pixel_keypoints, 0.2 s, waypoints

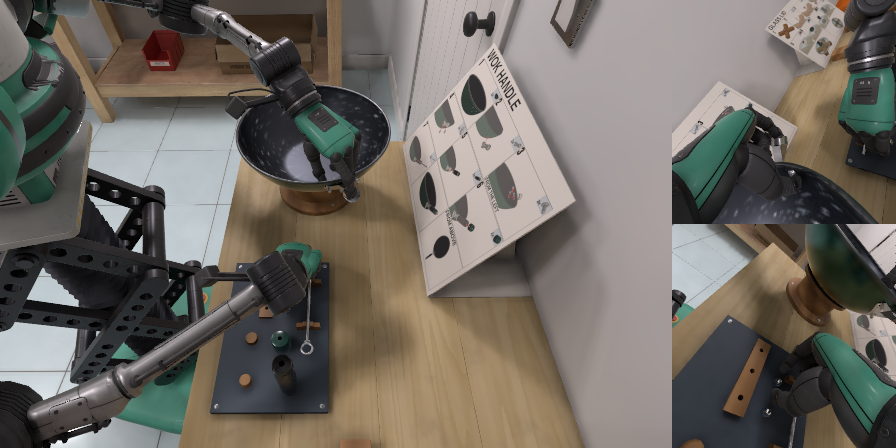R -80 112 717, 2 62 79, 7 -79 61, 12, tips 14 27 124, 15 67 126, 6 43 74, -10 40 66, -21 39 60. L 1 -63 680, 17 73 66, -70 -38 60, 32, tips 14 -13 124, 15 -75 125, 6 -45 63, -10 -43 56, -22 -41 51. Base. Camera 646, -1 -62 -78

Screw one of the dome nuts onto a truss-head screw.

R447535503454605500456577504t500500500i500500500m500501500r500500499l500500500 L486352498491440492507450505t502479496i502514498m500500501r501500501l501500501 B500500500
